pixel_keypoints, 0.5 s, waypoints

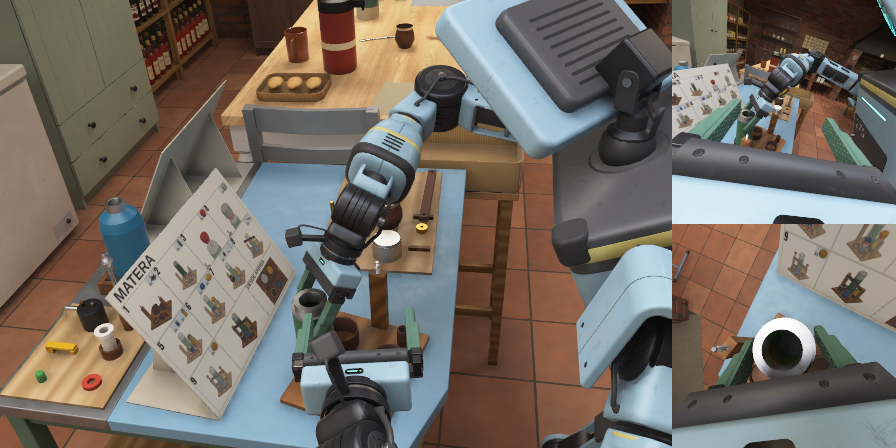R -45 156 1091, -39 86 33, -43 -49 76, 78. L 27 117 753, 5 -51 86, 99 -8 -11, 110. Base. Camera 909, -8 -82 -57

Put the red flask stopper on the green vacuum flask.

R515472487499588488475541488 L519758499 B500500500
